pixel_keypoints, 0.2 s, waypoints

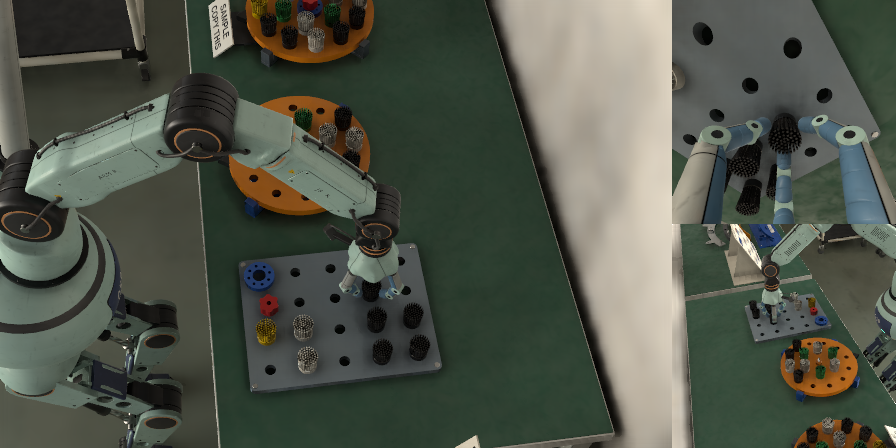R 64 114 1818, -2 53 85, 87 -40 28, 38, tips 0 -25 146, 24 14 147, -24 14 146. Base. Camera 1649, 3 -53 -85

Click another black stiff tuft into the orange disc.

R537541500522598500544581499t500505500i496497500m504498500 B500500500
